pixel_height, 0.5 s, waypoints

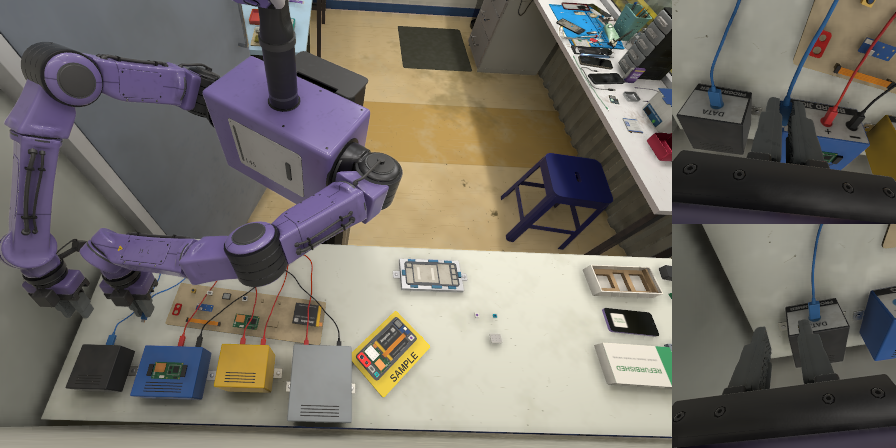R -573 793 224, -1 95 -30, 100 0 -3, 30. L -433 816 235, 0 95 -30, 100 0 -2, 12. Base. Camera 931, 4 86 51, 100 -4 0

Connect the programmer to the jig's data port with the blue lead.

R077309138 L159328061500500500488 B500500500
